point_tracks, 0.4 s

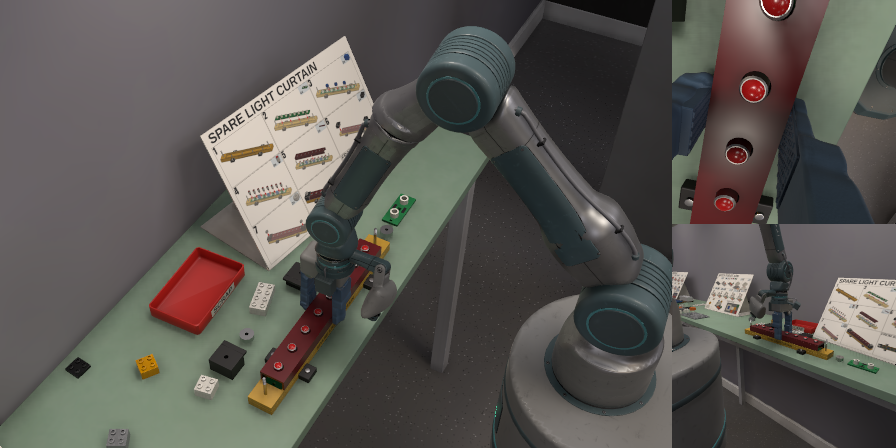R 0 162 1578, 1 70 71, 87 34 -35, 47. Base. Camera 1276, 0 -70 -71
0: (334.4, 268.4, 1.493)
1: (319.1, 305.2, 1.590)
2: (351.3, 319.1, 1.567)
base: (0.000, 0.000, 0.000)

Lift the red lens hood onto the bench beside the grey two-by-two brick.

0: (334.9, 260.2, 1.477)
1: (321.2, 298.8, 1.573)
2: (349.0, 310.9, 1.553)
